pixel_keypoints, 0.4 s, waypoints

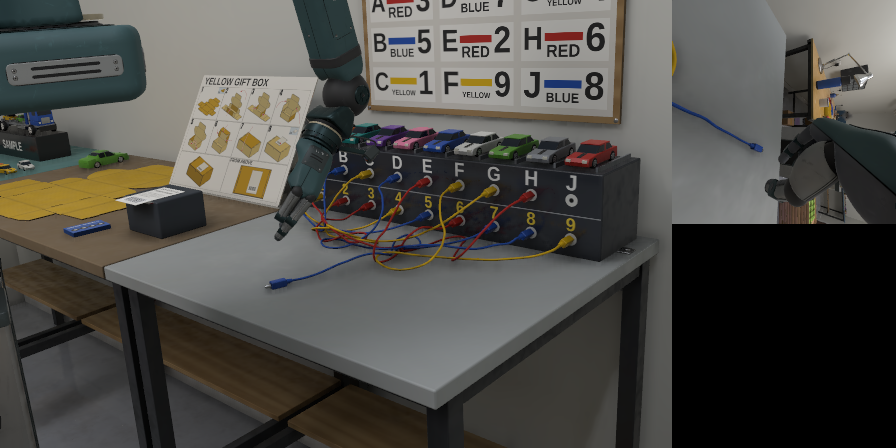R -83 5 1142, -49 79 37, -10 37 -92, 15, tips 15 25 124, 16 69 125, 7 43 74. Base. Camera 407, -7 -96 -28

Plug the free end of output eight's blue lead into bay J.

R487459478445542474441553477t500500500i500500500m500500500 B500500500
